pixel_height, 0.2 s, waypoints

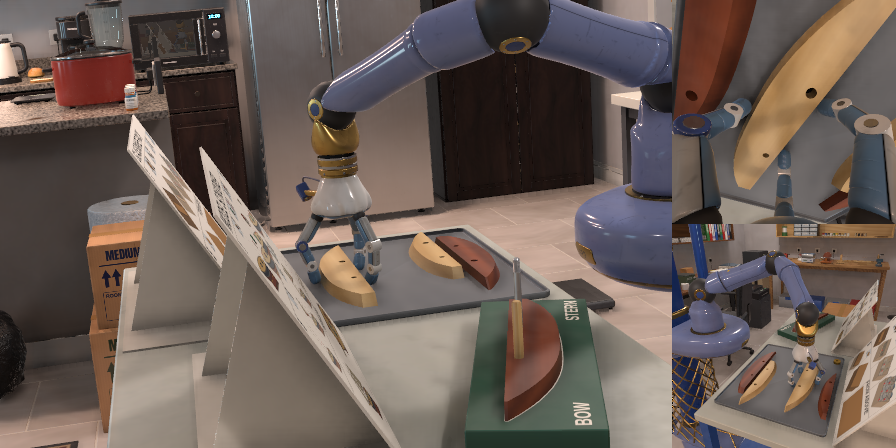R -20 423 1537, 1 100 0, 98 -1 18, 84, tips 0 -50 147, 43 25 146, -43 25 147. Base. Camera 441, -2 22 97, 100 9 0

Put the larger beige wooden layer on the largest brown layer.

R347270017500500500491t500505500i496497500m504497500 B500500500
